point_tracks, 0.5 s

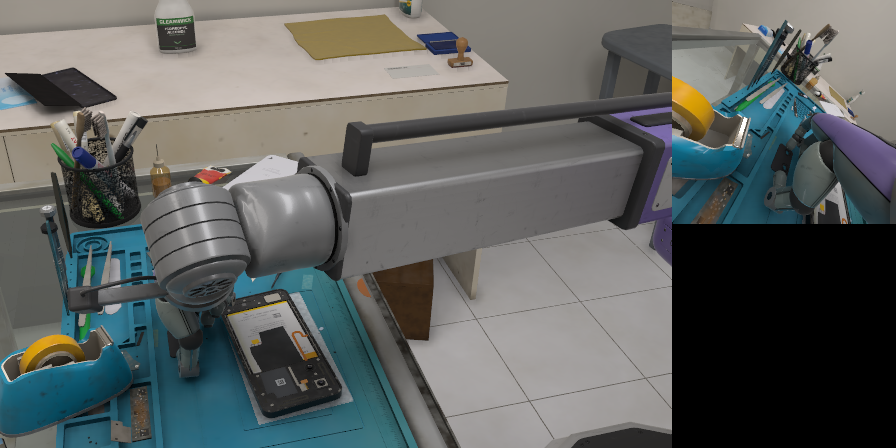R -148 120 751, -2 83 55, -25 -54 80, 15, tips 17 23 104, 17 72 105, 7 33 77, -8 29 70, -17 30 62. Camera 504, 1 -84 -54
0: (172.3, 245.2, 0.684)
1: (186.0, 357.3, 0.737)
2: (182.7, 333.6, 0.765)
3: (0.017, 0.023, 0.104)
4: (0.017, 0.072, 0.105)
5: (0.007, 0.033, 0.077)
6: (-0.008, 0.029, 0.070)
7: (-0.017, 0.030, 0.062)

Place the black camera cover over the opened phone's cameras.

0: (171.1, 234.8, 0.678)
1: (184.4, 343.6, 0.737)
2: (182.5, 329.8, 0.753)
3: (0.017, 0.026, 0.104)
4: (0.017, 0.069, 0.104)
5: (0.007, 0.033, 0.076)
6: (-0.008, 0.029, 0.068)
7: (-0.016, 0.031, 0.062)
